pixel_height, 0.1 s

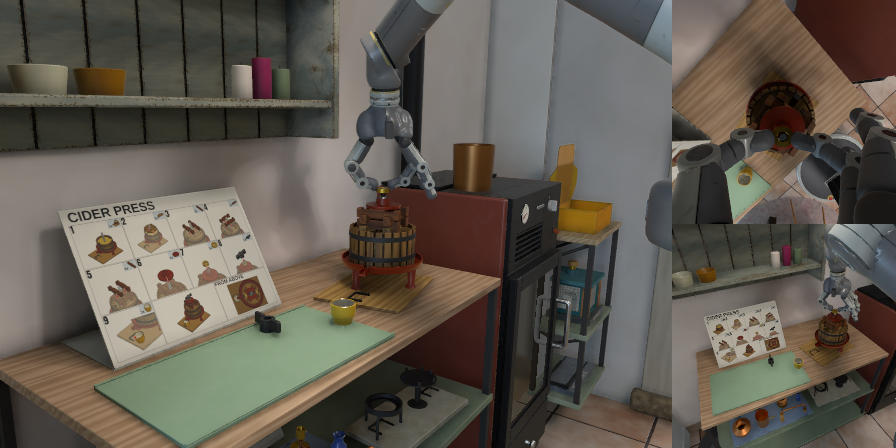R 101 162 1153, 3 98 20, 100 -4 7, 19, tips 0 -24 158, 30 94 176, 0 19 160, -30 95 176. Camera 381, 0 20 98, 100 0 0

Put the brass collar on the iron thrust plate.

R383192208500500500486t500506497i500500500m500492496r500500500
